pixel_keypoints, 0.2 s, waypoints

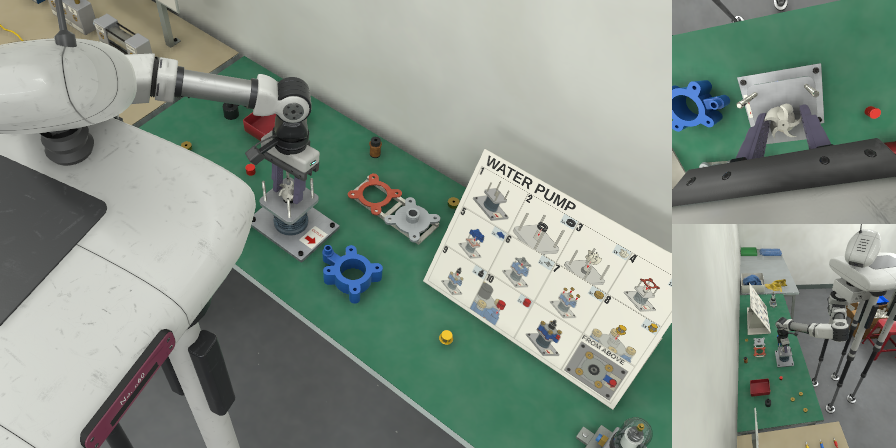R -97 -67 1512, -8 71 70, -80 -47 38, 42. Base. Camera 1250, -1 -62 -78

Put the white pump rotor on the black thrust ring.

R454380500465461499438437501 B500500500
